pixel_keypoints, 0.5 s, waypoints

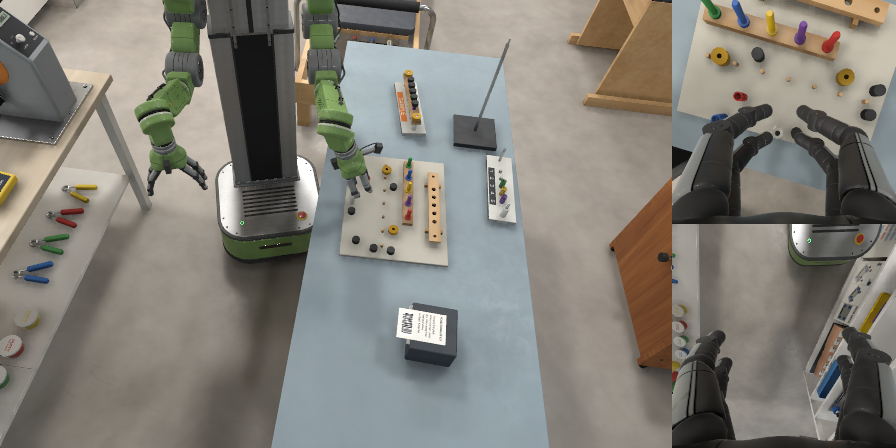R -449 -113 1381, -5 58 82, 98 -12 14, 126, tips 18 -74 147, 18 74 147, -18 74 147, -18 -74 147. L 72 -109 1363, 29 51 81, 16 81 -57, 26, tips 18 21 146, 18 -21 147, -18 -21 147, -18 21 147. Base. Camera 1143, 5 -58 -82

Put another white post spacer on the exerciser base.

R332395500i500500500m500500500r500500500 L509416535522462533519443532t500499500i500501500m500500500r500500500 B500500500
